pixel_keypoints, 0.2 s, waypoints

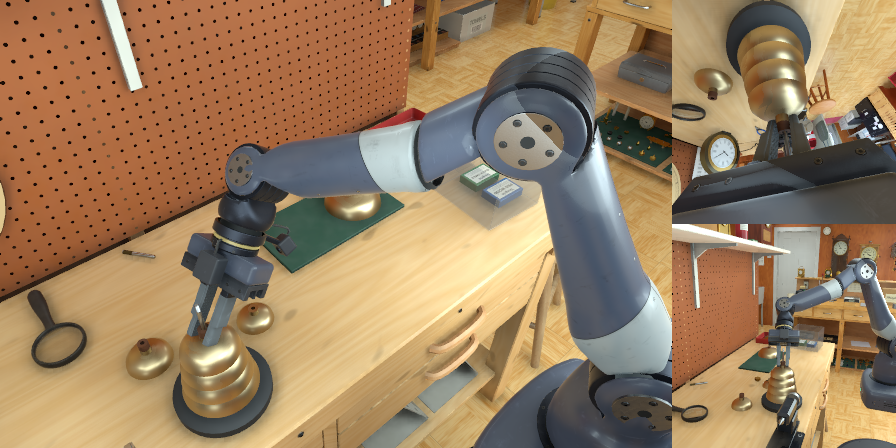R -176 143 679, -35 93 13, 83 38 -42, 18. Base. Camera 715, -2 -74 -67

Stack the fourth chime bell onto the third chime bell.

R397536501354645506383673496
